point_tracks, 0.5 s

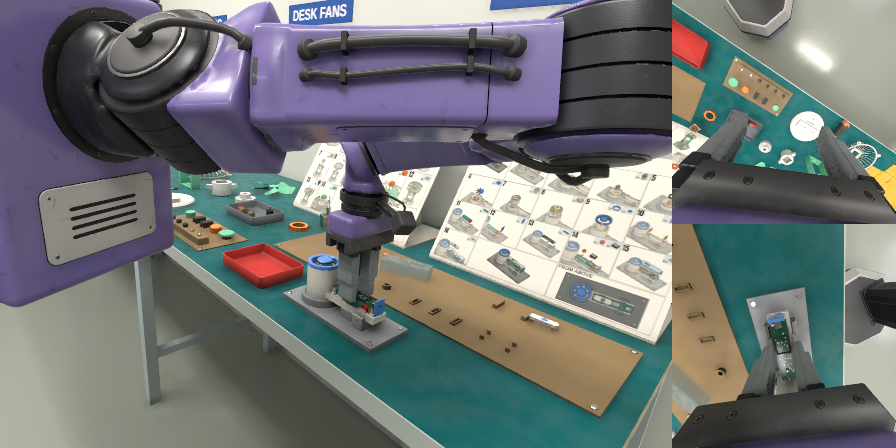R 31 98 642, -6 95 31, -73 17 -66, 28. L -406 -313 917, -6 95 31, -90 -19 38, 94. Base. Camera 342, 6 -95 -31
0: (361.9, 211.7, 0.605)
1: (366.4, 283.1, 0.657)
2: (344.4, 291.5, 0.626)
10: (144.2, 18.6, 0.880)
11: (129.6, 77.8, 0.939)
12: (168.1, 80.7, 0.895)
base: (0.000, 0.000, 0.000)

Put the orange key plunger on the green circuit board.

0: (373.9, 188.5, 0.661)
1: (377.1, 256.0, 0.713)
2: (357.3, 262.5, 0.682)
